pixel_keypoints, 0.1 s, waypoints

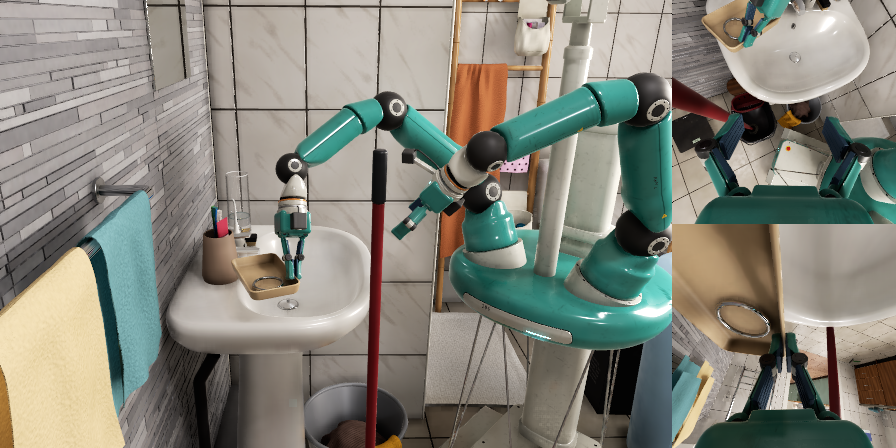R -93 107 1181, 3 99 -15, 91 4 42, 3. L 140 -3 1112, -55 54 64, 43 -47 77, 96. Camera 604, 1 -94 -35

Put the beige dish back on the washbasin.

R422508488411589493419590487 L606444500576476500557516500
